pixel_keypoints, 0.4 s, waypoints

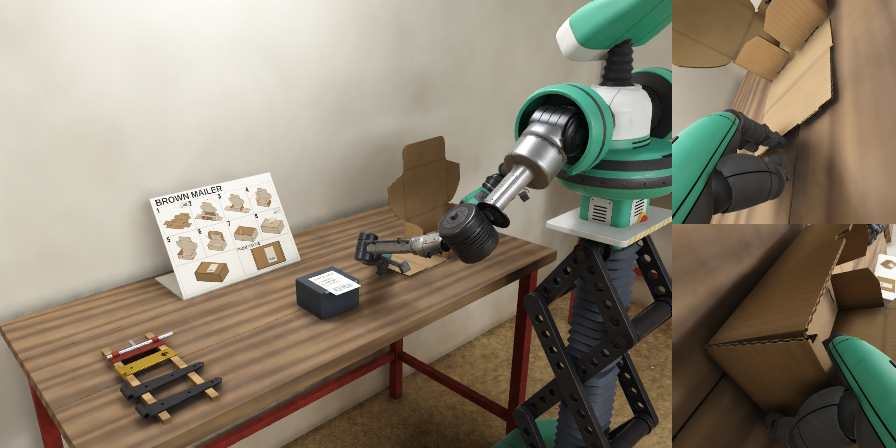R 437 9 1964, -24 71 66, -71 34 -61, 5, tips 15 36 124, 20 56 122, 4 57 124, -12 56 121, -27 57 109. L 114 147 1650, -11 73 68, -47 56 -68, 20, tips 15 -68 109, 20 -97 127, 4 -109 124, -12 -109 120, -28 -107 101. Base. Camera 1559, -3 -94 -34

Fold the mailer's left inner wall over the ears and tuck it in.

R644470505632508503630511506t501512496i501500501m500499500r500499499l500500500 L548521499538573499545556502t500500500i501491497m500500500r500500500l500499499 B500500500
